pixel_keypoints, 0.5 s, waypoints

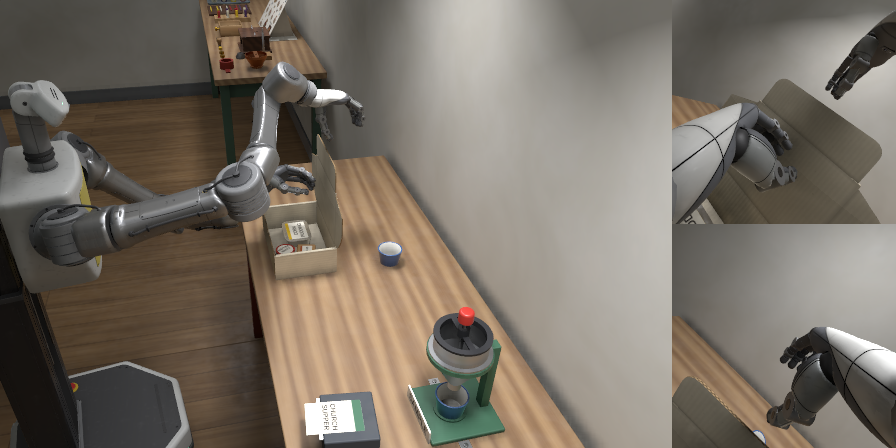R 17 -263 1600, 31 74 60, 85 -50 18, 70, tips 12 8 134, 25 94 135, 7 95 135, -11 95 131. L -82 -108 1656, 92 34 -21, -39 68 -62, 25, tips 15 -30 134, 25 -71 135, 7 -72 136, -11 -72 131. Base. Camera 1832, 1 -84 -55

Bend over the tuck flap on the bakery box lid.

R499320512500385516524363516t500500500i500500500m500500500r500500500 L433422500468449502473436498t500500500i500500500m500500499 B500500500
